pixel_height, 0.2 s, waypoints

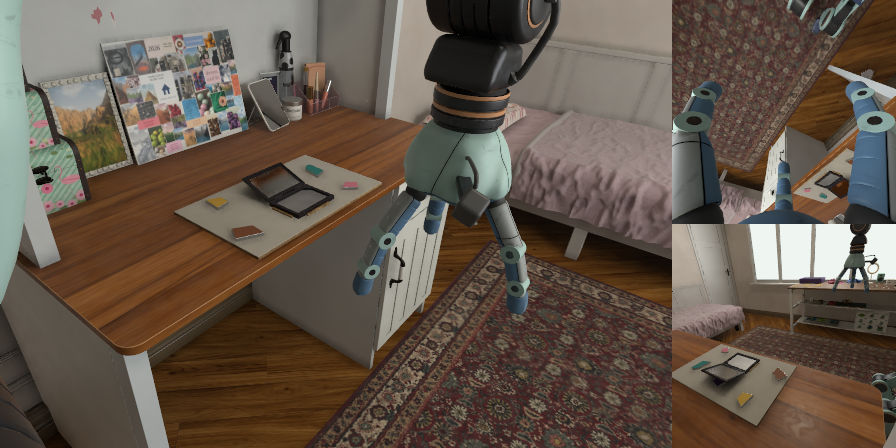R 115 268 371, 0 100 0, -80 0 60, 142, tips 0 -82 147, 71 41 147, -71 41 147. Base. Camera 515, 3 52 85, 100 -5 0

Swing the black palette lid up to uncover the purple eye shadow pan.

R435264247 B576456499
